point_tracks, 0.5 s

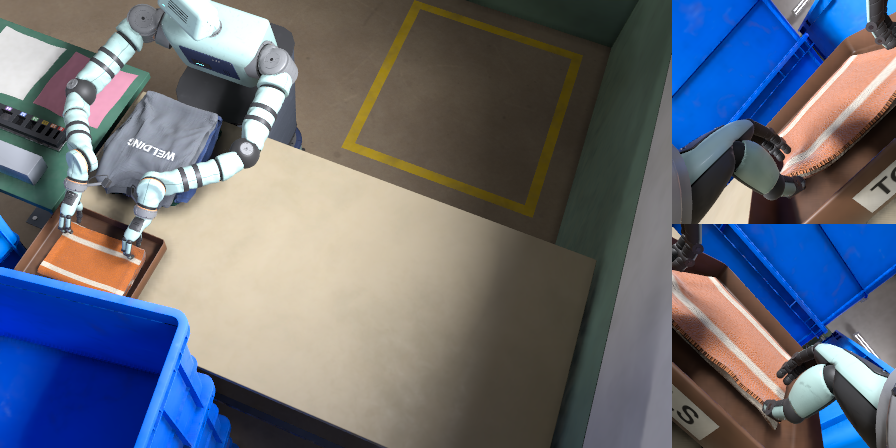R -779 4 2027, -14 67 73, -35 66 -67, 32, tips 13 17 104, 18 61 105, 3 62 105. L -593 74 1998, -15 68 72, 35 -64 68, 33, tips 12 -17 104, 18 -62 105, 4 -61 105. Base. Camera 2671, 5 -47 -88
0: (67.1, 196.0, 1.940)
1: (78.3, 218.6, 2.044)
2: (67.7, 230.1, 2.009)
3: (0.013, 0.017, 0.104)
4: (0.018, 0.061, 0.105)
5: (0.003, 0.062, 0.105)
10: (130.0, 220.2, 1.911)
11: (137.6, 242.2, 2.016)
12: (127.8, 254.2, 1.980)
13: (0.012, -0.017, 0.104)
14: (0.018, -0.062, 0.105)
15: (0.004, -0.061, 0.105)
base: (0.000, 0.000, 0.000)

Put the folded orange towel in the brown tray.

0: (68.0, 189.2, 1.928)
1: (79.3, 211.8, 2.034)
2: (68.7, 223.3, 1.999)
3: (0.013, 0.017, 0.105)
4: (0.018, 0.062, 0.105)
5: (0.003, 0.063, 0.105)
10: (130.6, 213.4, 1.901)
11: (138.7, 235.2, 2.007)
12: (128.8, 247.3, 1.972)
13: (0.012, -0.016, 0.105)
